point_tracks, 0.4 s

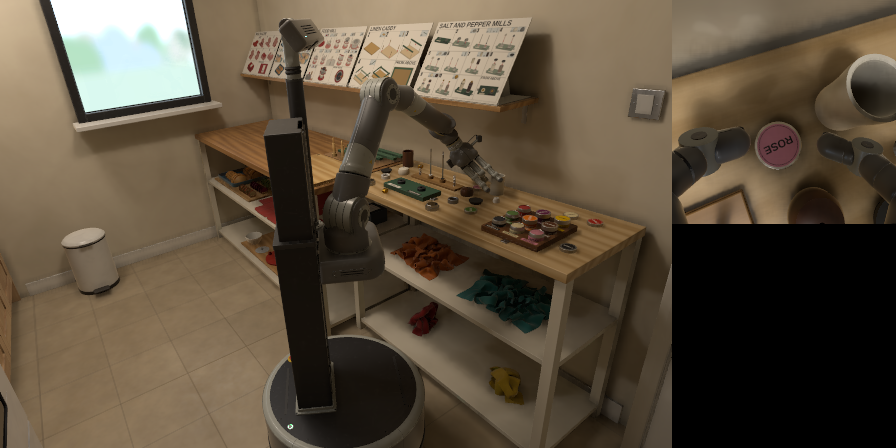R 577 -178 1782, 63 70 34, 16 31 -94, 53, tips 0 -39 162, 30 122 159, 0 37 164, -30 124 157. Base. Camera 675, -8 -90 -42
0: (462.8, 156.2, 1.741)
1: (474.5, 176.6, 1.816)
2: (483.0, 180.6, 1.747)
3: (0.000, -0.039, 0.162)
4: (0.030, 0.122, 0.159)
5: (0.000, 0.037, 0.164)
6: (-0.030, 0.124, 0.157)
base: (0.000, 0.000, 0.000)

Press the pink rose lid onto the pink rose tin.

0: (462.9, 156.9, 1.742)
1: (474.7, 177.1, 1.817)
2: (483.2, 181.1, 1.749)
3: (0.000, -0.038, 0.161)
4: (0.030, 0.126, 0.156)
